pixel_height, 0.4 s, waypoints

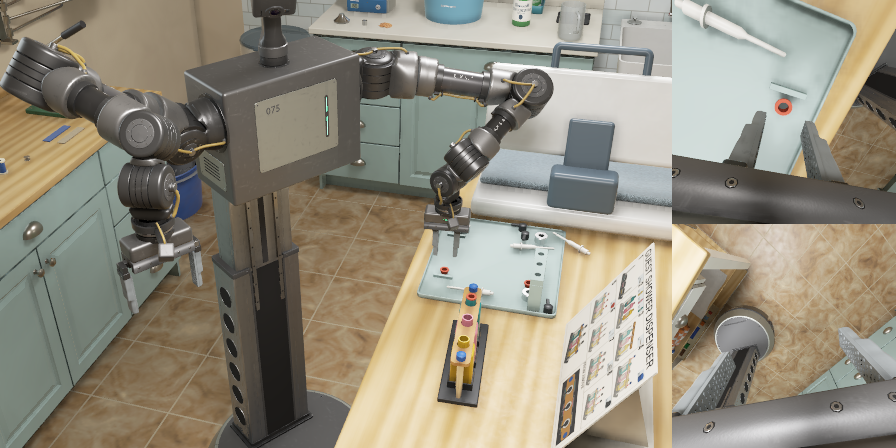R -314 823 1102, 0 100 0, -80 0 -60, 110. L 249 1154 1695, 0 100 0, -98 0 21, 38. Base. Camera 1230, -1 53 85, 100 3 0

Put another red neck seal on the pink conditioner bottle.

R165291407 L444266024500501500500 B500500500
